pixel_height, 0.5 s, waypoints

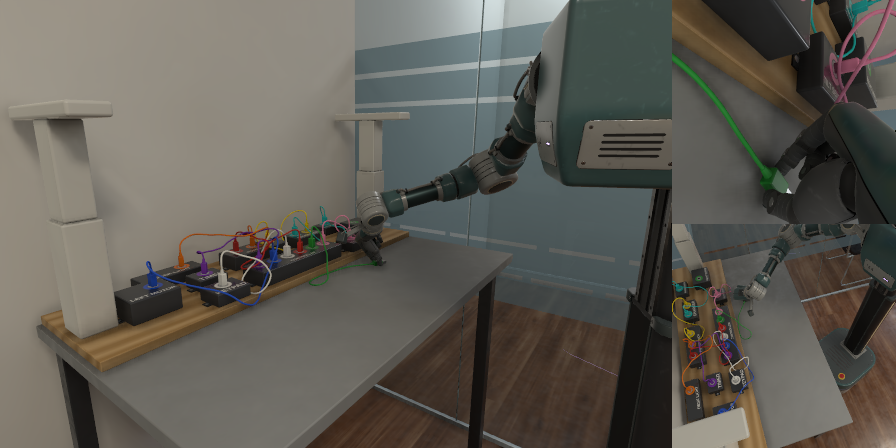R 114 386 1149, 42 88 20, -43 0 90, 5, tips 15 32 125, 15 60 126, 6 44 74, -10 40 66, -22 39 59. Base. Camera 402, 0 23 97, 100 1 0

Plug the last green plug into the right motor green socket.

R377258019500488500495t502515495i503484494m500500495r500500495l501501495 B500500500
